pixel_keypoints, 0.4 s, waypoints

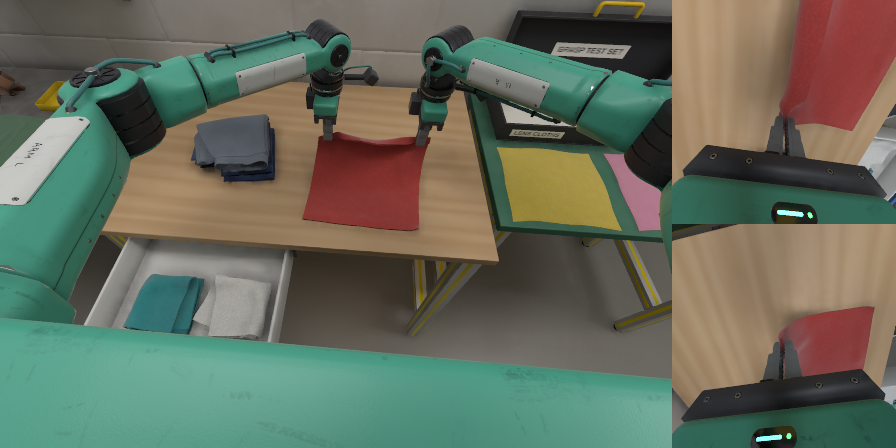R 202 -202 754, -1 54 84, -9 84 -54, 4. L -19 -219 766, -1 54 84, -9 84 -54, 5. Base. Head 5 57. Camera 1437, 0 -54 -84

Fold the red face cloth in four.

R596305510583367506582374511 L490296508491366510492359505 B500500500
